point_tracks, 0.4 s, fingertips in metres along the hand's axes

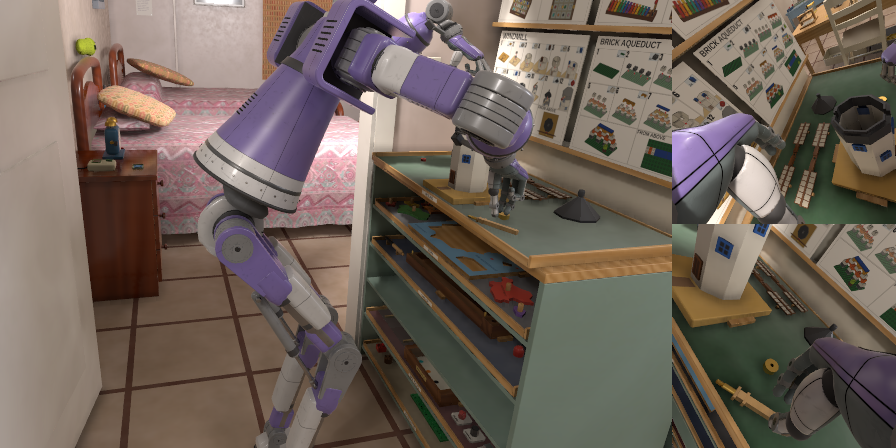R 371 -33 1234, -5 94 35, 75 -20 64, 19, tips 15 30 125, 24 63 126, 6 64 126, -10 40 66. L 370 -397 1563, -5 94 35, -88 -21 43, 96, tips 15 11 124, 24 -104 125, 6 -104 125, -10 -40 66. Base. Camera 1235, 5 -94 -35
0: (507.1, 156.4, 1.193)
1: (493.9, 209.8, 1.222)
2: (503.4, 206.7, 1.247)
3 thumb: (0.015, 0.030, 0.125)
4 index: (0.024, 0.063, 0.126)
5 middle: (0.006, 0.064, 0.126)
6 ring: (-0.010, 0.040, 0.066)
10: (469.6, 40.5, 1.522)
11: (444.4, 82.6, 1.588)
12: (484.1, 86.5, 1.538)
13 thumb: (0.015, 0.011, 0.124)
14 index: (0.024, -0.104, 0.125)
15 middle: (0.006, -0.104, 0.125)
16 ring: (-0.010, -0.040, 0.066)
base: (0.000, 0.000, 0.000)

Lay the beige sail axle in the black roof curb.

0: (506.8, 164.0, 1.200)
1: (493.2, 216.8, 1.229)
2: (502.7, 213.7, 1.254)
4 index: (0.024, 0.064, 0.126)
16 ring: (-0.010, -0.040, 0.065)
